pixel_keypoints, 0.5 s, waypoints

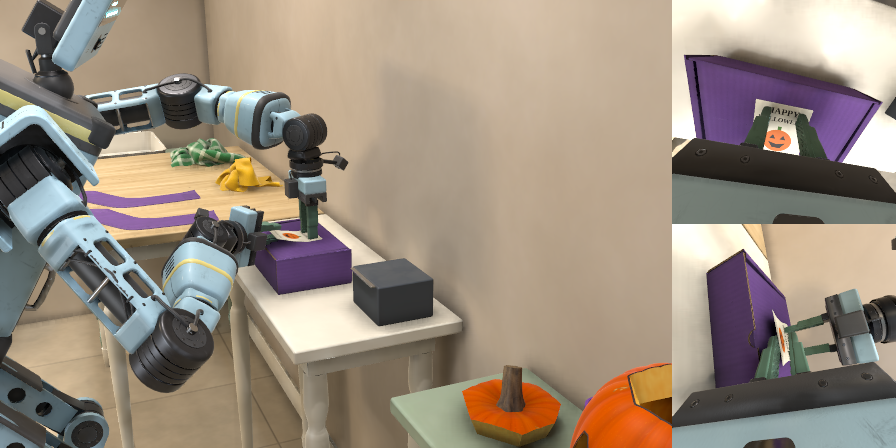R -129 17 1565, 54 -7 84, 20 -96 -21, 14. L -57 12 1604, 3 95 31, 35 28 -90, 36. Base. Camera 584, -2 -95 -30

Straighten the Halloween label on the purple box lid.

R397513460428531468436483464 L470429501478518499468505503
